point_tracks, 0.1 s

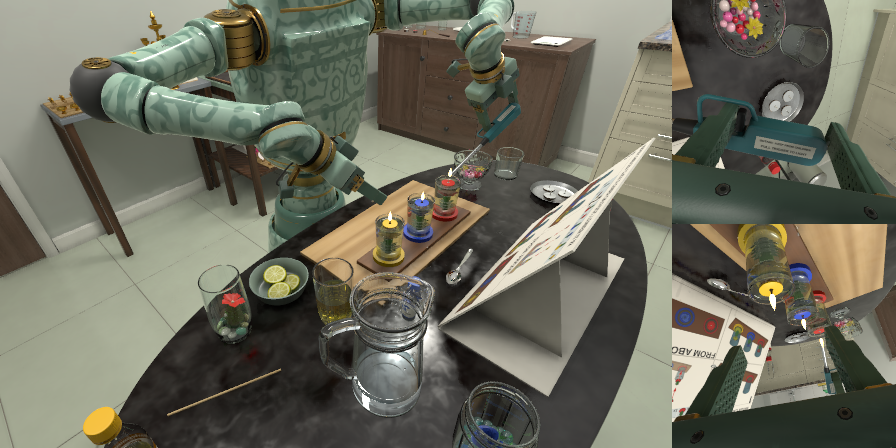R 59 -67 706, 67 35 65, -45 -51 74, 71. L 390 -260 897, 50 52 69, 71 -71 3, 78. Base. Camera 1300, -5 -81 -58
0: (321.8, 157.1, 0.627)
1: (379.6, 198.0, 0.672)
2: (354.6, 176.7, 0.739)
10: (488.5, 73.2, 0.813)
11: (513.6, 99.1, 0.898)
12: (485.0, 127.9, 0.895)
base: (0.000, 0.000, 0.000)

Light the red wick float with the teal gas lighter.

0: (321.8, 157.2, 0.627)
1: (379.7, 198.1, 0.672)
2: (354.6, 176.8, 0.739)
10: (488.0, 78.5, 0.820)
11: (512.3, 104.3, 0.905)
12: (485.6, 131.3, 0.903)
